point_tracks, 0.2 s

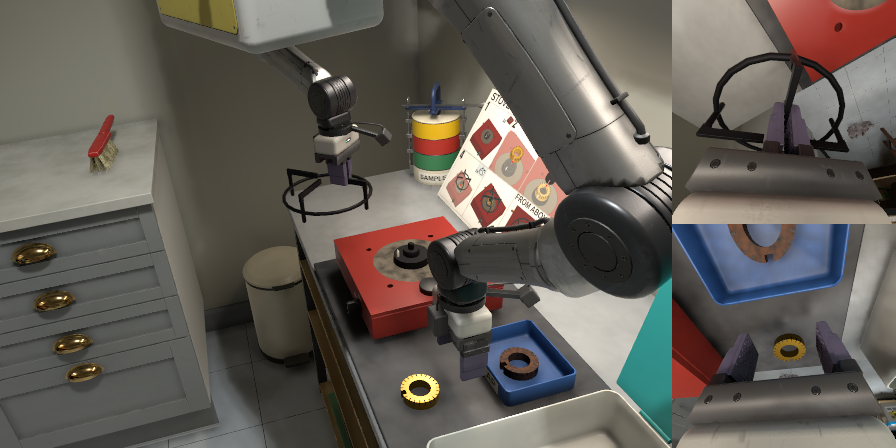R 192 197 876, 10 86 50, 25 46 -85, 73. L 10 -97 1191, 10 87 49, -51 47 -72, 6. Base. Camera 1460, -10 -87 -49
0: (460.1, 288.4, 0.816)
1: (446.9, 332.5, 0.915)
2: (473.3, 371.7, 0.836)
10: (334.0, 121.9, 1.132)
11: (336.6, 179.0, 1.182)
12: (342.7, 174.1, 1.200)
base: (0.000, 0.000, 0.000)

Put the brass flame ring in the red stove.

0: (430.5, 295.9, 0.810)
1: (420.3, 339.4, 0.909)
2: (444.4, 379.7, 0.830)
10: (333.9, 121.3, 1.132)
11: (337.0, 177.9, 1.183)
12: (341.8, 174.0, 1.198)
